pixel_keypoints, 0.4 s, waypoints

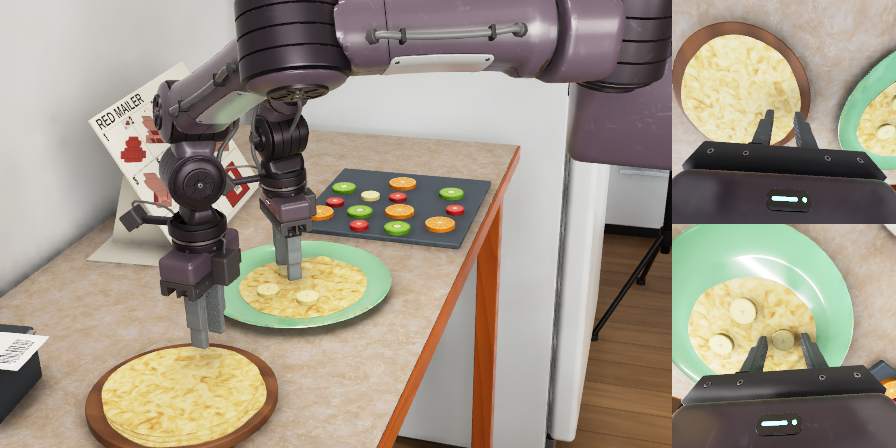R -72 61 1403, 4 91 41, -36 -37 86, 48. L -159 133 1153, 3 91 41, 41 -38 83, 29. Base. Camera 644, -3 -91 -41

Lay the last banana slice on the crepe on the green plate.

R467395529478516528464492527 L363528500382643500362671500 B499500500
